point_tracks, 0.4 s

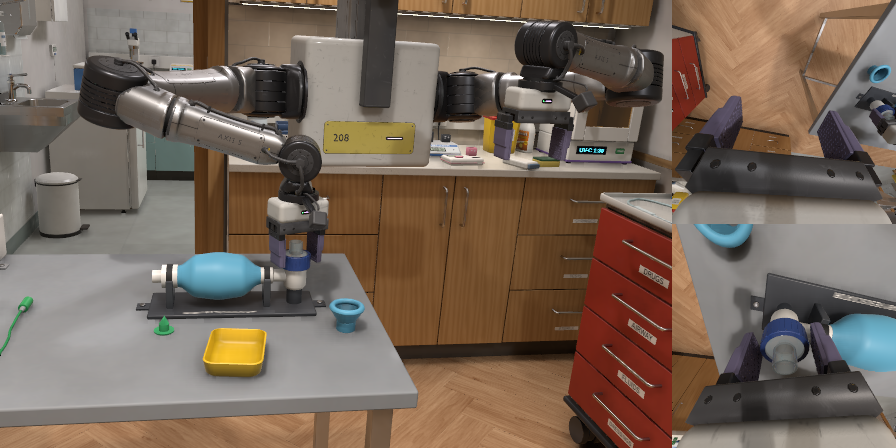R -70 56 1125, -6 96 28, -85 11 -52, 61. L 326 -122 1073, -6 96 29, -97 2 -26, 94. Base. Camera 474, 6 -96 -29
0: (297.9, 188.2, 1.091)
1: (314.9, 251.7, 1.146)
2: (274.6, 257.7, 1.104)
10: (539.9, 77.3, 1.039)
11: (498.8, 150.2, 1.058)
12: (559.0, 150.7, 1.088)
base: (0.000, 0.000, 0.000)

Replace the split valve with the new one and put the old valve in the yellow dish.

0: (298.0, 188.6, 1.091)
1: (316.9, 258.5, 1.114)
2: (273.9, 251.6, 1.136)
10: (539.9, 77.4, 1.039)
11: (498.8, 150.2, 1.058)
12: (559.0, 150.8, 1.088)
